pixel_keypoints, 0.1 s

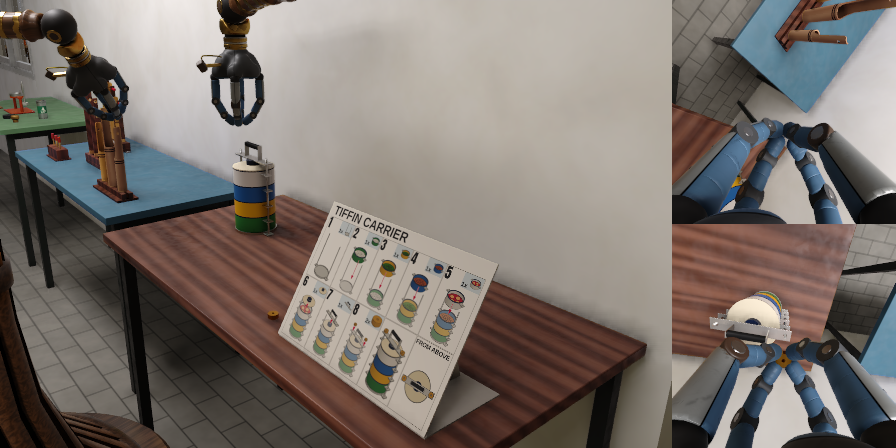R -257 -278 1639, -1 94 33, -5 -33 94, 14, tips 0 -18 177, 17 0 178, 0 16 178, -17 -1 177. L -617 -311 1717, 18 59 79, -64 -54 55, 2, tips 0 10 180, 13 0 180, 0 -12 180, -19 0 179. Base. Camera 581, 0 -94 -34

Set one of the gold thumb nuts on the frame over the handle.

R401290508403360512403358504t501520487i470499480m502473482r526500483 L257282500278330498279333501t500496499i493500498m500505499r505500500 B500500500
